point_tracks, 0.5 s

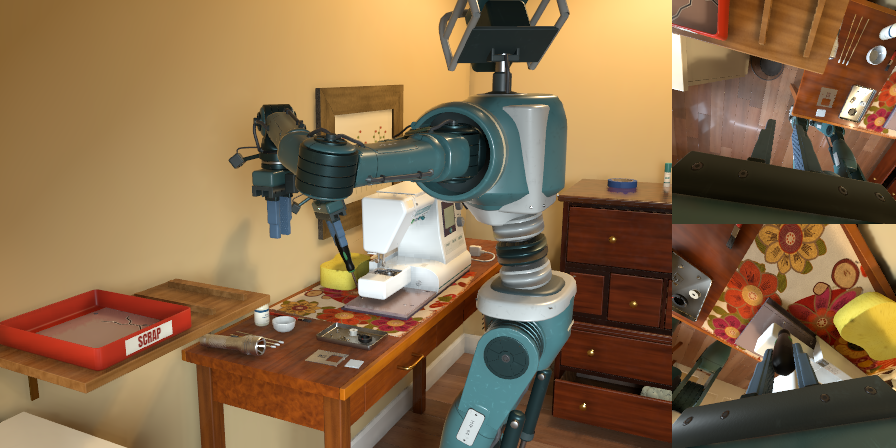R 12 47 1864, 34 92 22, -39 -7 92, 25. L -107 12 1318, 1 98 22, 48 -20 85, 24. Base. Camera 1382, -2 -98 -21
0: (324.5, 199.7, 1.838)
1: (342.8, 241.2, 1.844)
2: (336.1, 239.6, 1.885)
10: (277.3, 167.2, 1.292)
11: (285.5, 226.8, 1.337)
12: (272.8, 231.5, 1.299)
base: (0.000, 0.000, 0.000)

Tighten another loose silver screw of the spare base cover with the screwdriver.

0: (324.8, 199.2, 1.837)
1: (343.4, 239.0, 1.860)
2: (336.8, 240.6, 1.868)
10: (277.5, 167.3, 1.292)
11: (285.7, 226.8, 1.337)
12: (272.9, 231.6, 1.299)
